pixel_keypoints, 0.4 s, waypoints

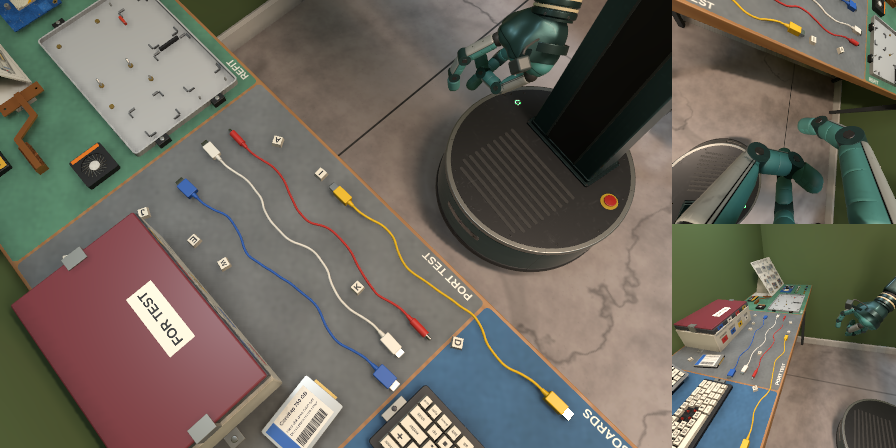R 209 -208 809, -54 40 74, -40 -90 20, 40, tips 0 29 106, 24 14 152, -24 14 152. Base. Camera 1594, -3 -34 -94

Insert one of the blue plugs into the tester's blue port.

R700271479647343513626291484t500501501i500500500m500500500
